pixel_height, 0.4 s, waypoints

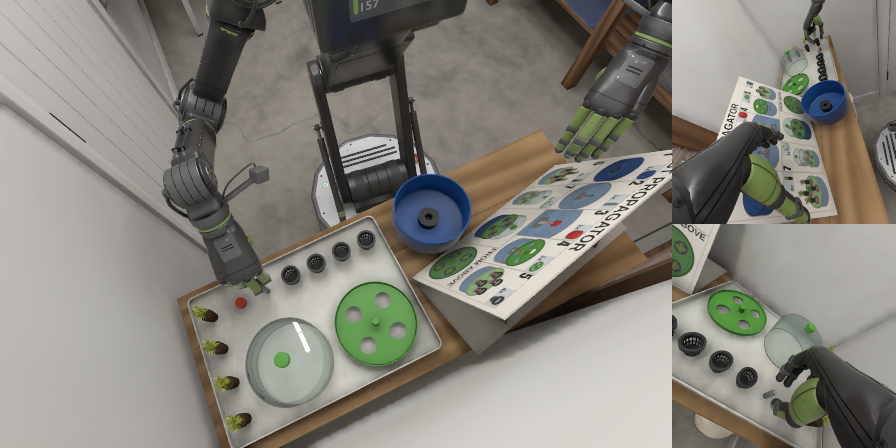R -216 706 193, 0 100 1, 42 1 -91, 24, tips 15 28 124, 23 66 125, 6 66 125, -10 40 66, -21 39 60. L 366 593 405, 1 100 -1, 61 0 80, 96, tips 15 12 123, 21 -106 124, 4 -106 125, -13 -107 122, -28 -104 102. Base. Camera 811, -9 93 37, 100 9 0

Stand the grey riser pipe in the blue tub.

R258283072499499500501t500500500i500500500m500500500r500500500l501500500 L579124218500500500500 B500500500
